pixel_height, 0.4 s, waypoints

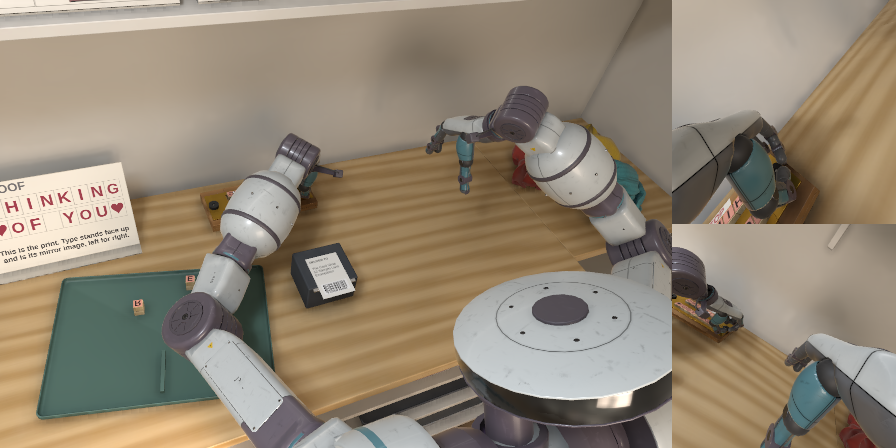R 357 772 950, 0 100 0, -39 0 92, 119, tips 21 -14 152, 30 130 154, 6 130 155. L 38 991 1070, 0 100 7, -8 7 -99, 0, tips 26 -41 131, 30 -68 132, 9 -56 78. Base. Camera 1018, 9 72 69, 99 -12 0

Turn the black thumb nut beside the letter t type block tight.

R447165245500500500500i500500500m500500500 L302186027499514500499t499491498i498503500m500501501 B500500500
